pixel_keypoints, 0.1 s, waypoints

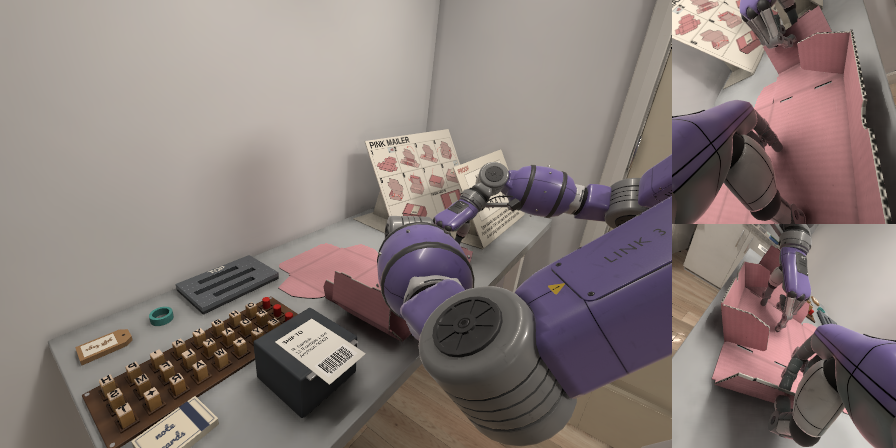R 264 75 869, -21 92 35, -84 1 -54, 0, tips 18 31 106, 21 47 105, 6 44 69, -10 40 61. L 126 156 738, -14 89 43, -20 40 -89, 48, tips 9 -1 124, 13 -85 125, 6 -44 73, -10 -41 64. Base. Camera 449, 1 -92 -39

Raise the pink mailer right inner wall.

R616467475608534485599536482t500506496i501493496m500500496r500500498 L571546506559635499560604507t506500501i502493500m500500500r500500499 B499500500
